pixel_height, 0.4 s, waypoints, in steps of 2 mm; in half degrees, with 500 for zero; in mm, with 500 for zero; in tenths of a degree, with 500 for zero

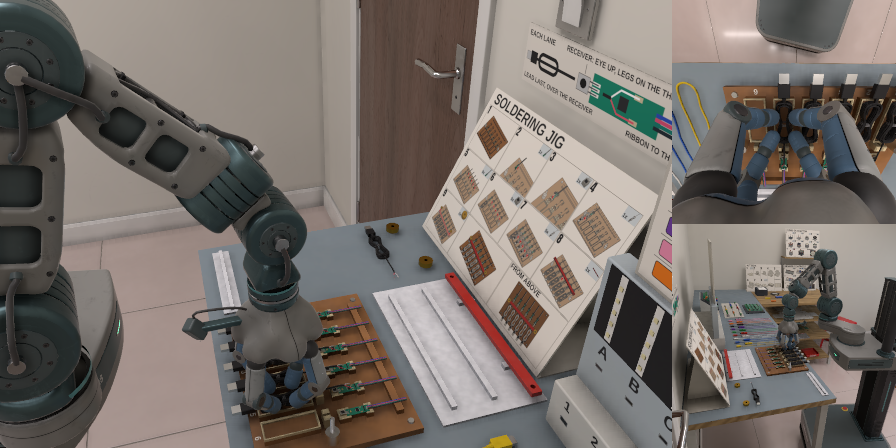R -81 615 563, 0 100 0, 48 0 88, 25, tips 0 -22 156, 22 0 156, 0 22 156, -21 0 156. Base. Camera 1459, -1 53 85, 100 2 0

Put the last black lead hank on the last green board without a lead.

R281388423500500500509t500496502i504500502m500505502r494500502 B500500500
